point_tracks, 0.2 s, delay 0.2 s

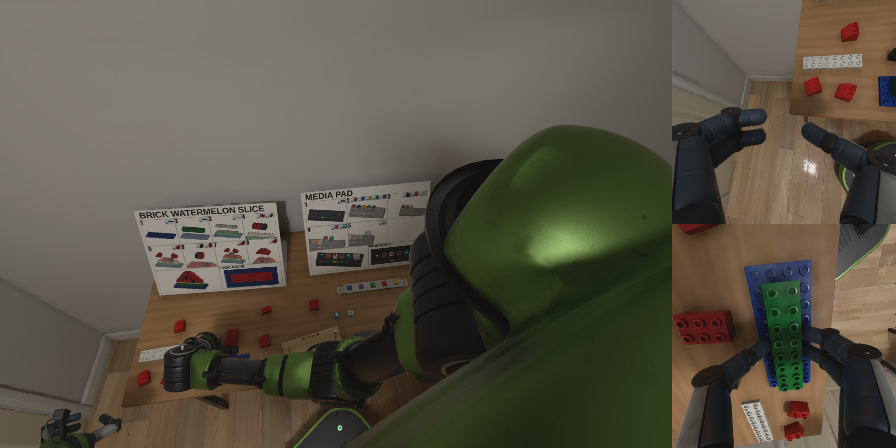R -332 401 859, 1 66 75, 13 74 -66, 35, tips 0 -24 144, 12 28 146, -12 28 146. L -558 443 693, -31 2 95, 95 1 31, 34, tips 0 26 130, 12 -25 130, -12 -25 130. Base. Camera 1814, 0 -61 -79
0: (203.5, 349.7, 0.769)
1: (218.9, 354.6, 0.877)
2: (216.4, 374.9, 0.841)
3: (0.000, -0.024, 0.144)
4: (0.012, 0.028, 0.146)
5: (-0.012, 0.028, 0.146)
10: (61.8, 453.6, 0.579)
11: (104.7, 414.5, 0.701)
12: (76.5, 418.9, 0.685)
13: (0.000, 0.026, 0.130)
14: (0.012, -0.025, 0.130)
15: (-0.012, -0.025, 0.130)
base: (0.000, 0.000, 0.000)

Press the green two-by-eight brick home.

0: (201.3, 348.1, 0.756)
1: (217.4, 352.1, 0.866)
2: (214.4, 375.2, 0.825)
3: (0.000, -0.030, 0.145)
4: (0.012, 0.029, 0.147)
5: (-0.012, 0.029, 0.147)
10: (62.0, 453.7, 0.579)
11: (104.9, 414.6, 0.701)
12: (76.6, 418.9, 0.685)
14: (0.012, -0.026, 0.130)
15: (-0.012, -0.026, 0.130)
